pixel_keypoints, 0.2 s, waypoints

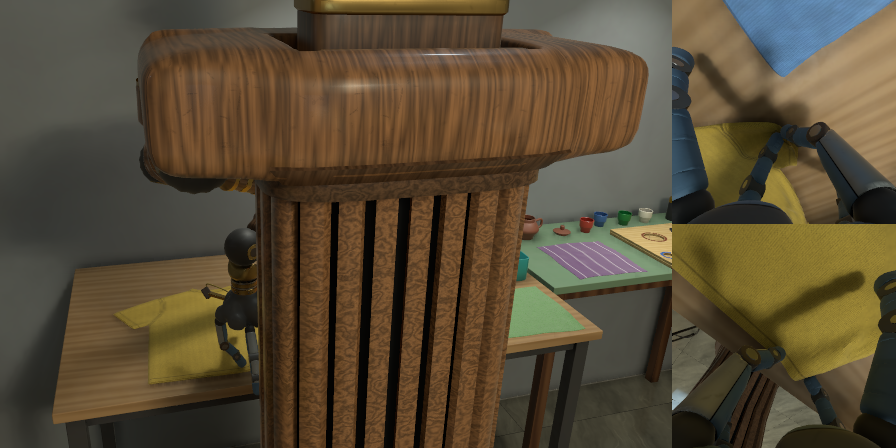R -206 312 1503, -2 93 36, 96 -8 28, 50, tips 0 -10 179, 140 0 160, 0 60 179, -140 0 160. L -118 174 1831, -3 93 37, 89 -14 43, 0, tips 0 7 177, 140 0 161, 0 -13 180, -140 0 161. Base. Camera 872, 3 -93 -37

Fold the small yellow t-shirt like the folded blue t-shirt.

R404632499392703499420697498t500500500i500500501m500501500r500500500 L458532500460591499455592501t500497498i499500500m500503499r500500500 B500501500
